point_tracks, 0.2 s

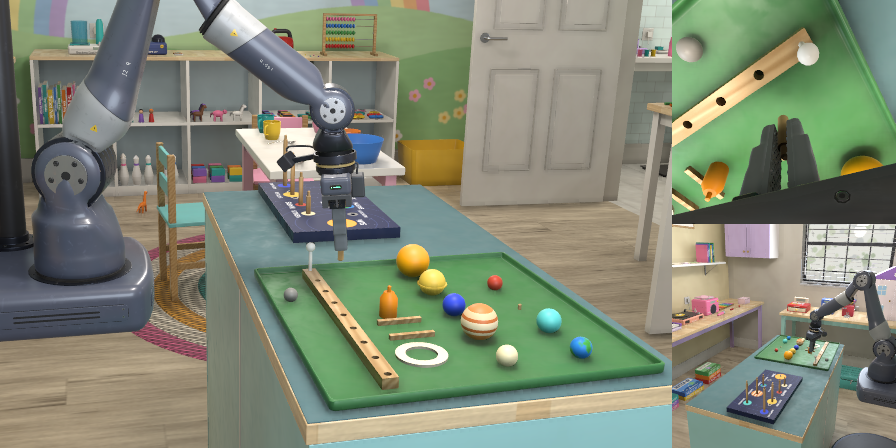R 8 29 1425, 7 96 28, 2 -28 96, 8. Base. Camera 523, 3 -96 -29
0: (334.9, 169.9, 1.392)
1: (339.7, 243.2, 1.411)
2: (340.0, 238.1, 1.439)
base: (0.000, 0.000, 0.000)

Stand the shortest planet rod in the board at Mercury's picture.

0: (336.8, 163.4, 1.440)
1: (342.2, 233.2, 1.467)
2: (341.1, 229.7, 1.486)
